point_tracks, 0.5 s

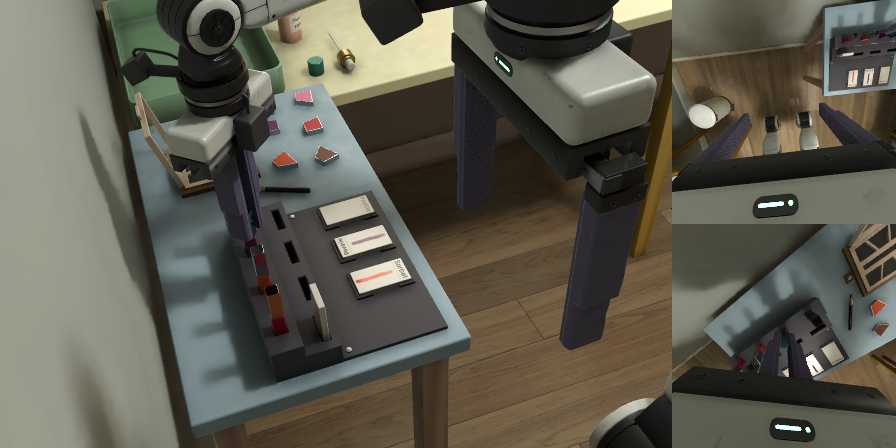R -102 -1 898, 9 73 67, 44 -64 63, 13. L 125 19 524, 9 73 68, -34 -62 71, 128. Base. Camera 691, -9 -73 -68
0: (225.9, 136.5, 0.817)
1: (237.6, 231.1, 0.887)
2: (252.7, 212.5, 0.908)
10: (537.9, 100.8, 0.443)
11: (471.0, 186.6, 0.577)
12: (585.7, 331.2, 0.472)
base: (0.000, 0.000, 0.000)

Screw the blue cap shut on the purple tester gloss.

0: (226.4, 136.7, 0.817)
1: (232.8, 223.0, 0.898)
2: (257.6, 220.5, 0.897)
10: (537.9, 101.0, 0.443)
11: (471.0, 186.8, 0.577)
12: (585.7, 331.4, 0.472)
